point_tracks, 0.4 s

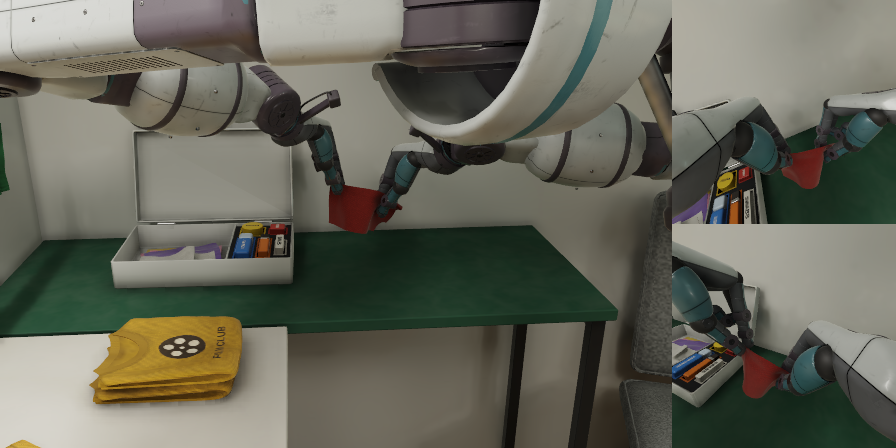R 89 -37 1225, -47 80 38, -17 -50 85, 0, tips 21 49 154, 25 68 156, 9 56 78. L 0 -79 1204, 38 81 45, -4 50 -86, 0, tips 21 -47 154, 25 -65 155, 9 -54 84. Base. Camera 519, -1 -94 -35
0: (415.3, 150.0, 1.180)
1: (383.5, 206.0, 1.217)
2: (381.1, 201.0, 1.234)
3: (0.021, 0.049, 0.154)
4: (0.025, 0.068, 0.156)
5: (0.009, 0.056, 0.078)
10: (309.3, 123.5, 1.149)
11: (334.6, 182.8, 1.195)
12: (335.1, 178.0, 1.213)
13: (0.021, -0.047, 0.154)
14: (0.025, -0.065, 0.155)
15: (0.009, -0.054, 0.084)
base: (0.000, 0.000, 0.000)

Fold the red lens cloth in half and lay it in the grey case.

0: (403.5, 142.5, 1.173)
1: (375.9, 200.4, 1.215)
2: (373.5, 195.2, 1.232)
3: (0.022, 0.061, 0.151)
4: (0.027, 0.056, 0.152)
5: (0.009, 0.055, 0.079)
10: (297.5, 125.6, 1.150)
11: (322.5, 184.7, 1.198)
12: (323.0, 179.7, 1.215)
13: (0.022, -0.055, 0.152)
14: (0.026, -0.058, 0.154)
15: (0.009, -0.055, 0.084)
